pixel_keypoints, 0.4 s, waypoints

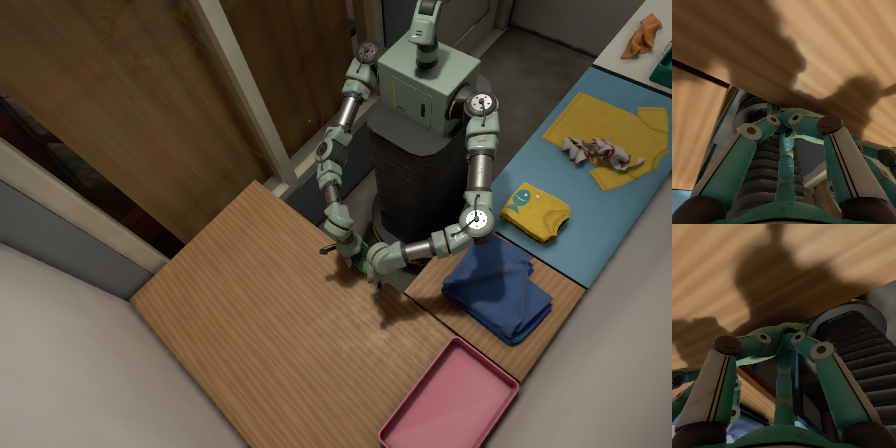R 70 119 1471, 25 50 83, 23 -86 45, 8, tips 0 -15 146, 3 2 146, -14 8 145. L 156 190 1419, 8 38 92, -94 33 -6, 6, tips 0 4 143, -5 -4 145, -21 -8 142. Base. Camera 2204, -16 -45 -88

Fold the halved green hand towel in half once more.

R511526499516557496519541502t500525485i469482469m529483477 L545566499538584499549577500t500480486i475521472m525510487
